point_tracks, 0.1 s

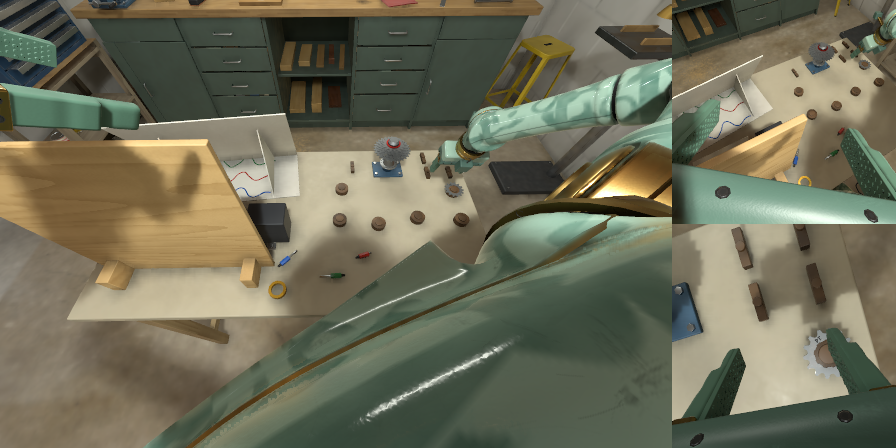R 336 -167 732, 2 18 98, 100 5 -3, 74. L -227 -124 212, 38 -27 88, 80 57 -18, 110. Base. Camera 620, 0 -53 -85
0: (466.8, 148.1, 0.614)
1: (430.7, 166.8, 0.733)
2: (462.4, 168.1, 0.730)
10: (-291.9, 10.9, 0.106)
11: (123.4, 117.1, 0.200)
12: (31.7, 47.3, 0.223)
base: (0.000, 0.000, 0.000)

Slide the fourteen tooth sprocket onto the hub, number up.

0: (476.6, 157.8, 0.625)
1: (439.4, 175.7, 0.743)
2: (470.7, 176.9, 0.741)
10: (-291.6, 10.9, 0.106)
11: (123.3, 117.0, 0.200)
12: (31.5, 47.2, 0.223)
